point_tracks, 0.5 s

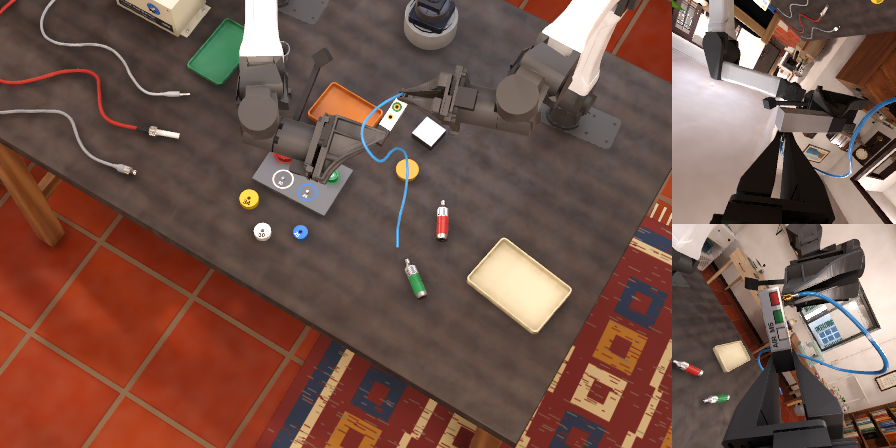R 64 -135 1691, 95 29 -7, -5 -6 -100, 21. L 104 -190 1672, -95 -22 20, -23 97 -4, 8. Camera 1799, -1 -41 -91
0: (301.6, 111.0, 1.699)
1: (377.4, 135.6, 1.711)
2: (377.0, 131.8, 1.670)
10: (483.8, 111.5, 1.648)
11: (402.8, 104.5, 1.672)
12: (407.1, 86.6, 1.673)

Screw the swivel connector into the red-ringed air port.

0: (302.2, 110.8, 1.699)
1: (378.1, 134.9, 1.706)
2: (377.7, 132.0, 1.675)
10: (483.8, 111.8, 1.648)
11: (401.6, 109.4, 1.671)
12: (408.3, 81.7, 1.673)
